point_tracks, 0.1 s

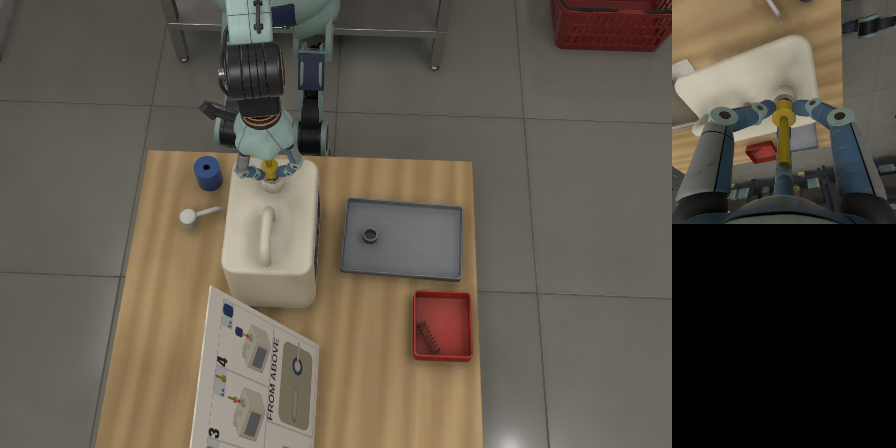R -108 -94 1266, 0 44 90, 77 -58 28, 23, tips 0 -20 146, 17 10 146, -17 10 146. Camera 1310, -1 -45 -89
0: (262.1, 124.1, 1.159)
1: (257.9, 172.4, 1.260)
2: (278.8, 157.6, 1.272)
3: (0.000, -0.020, 0.146)
4: (0.017, 0.010, 0.146)
5: (-0.017, 0.010, 0.146)

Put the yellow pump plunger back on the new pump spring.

0: (262.1, 124.1, 1.159)
1: (257.5, 172.7, 1.260)
2: (279.3, 157.3, 1.273)
3: (0.000, -0.022, 0.146)
4: (0.019, 0.011, 0.146)
5: (-0.019, 0.011, 0.146)
